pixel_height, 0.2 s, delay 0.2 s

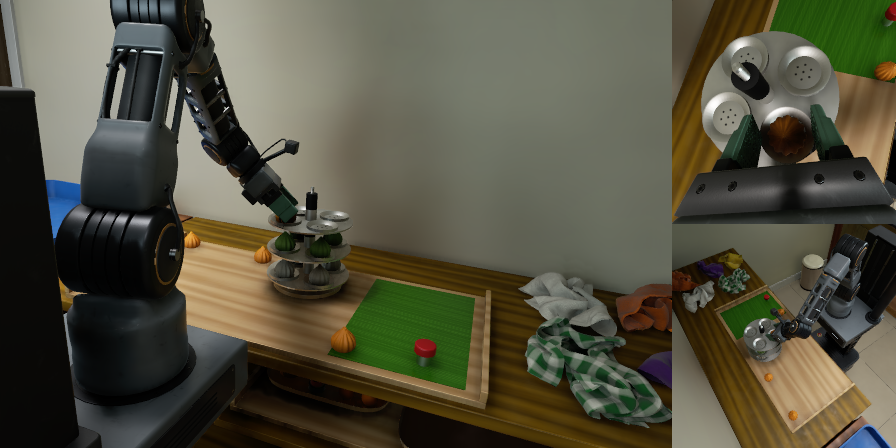R -86 265 930, 70 71 6, 9 0 -100, 58. Base. Camera 466, 2 30 95, 100 -7 0

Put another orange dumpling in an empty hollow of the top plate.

R276200211500511503500 B500500500
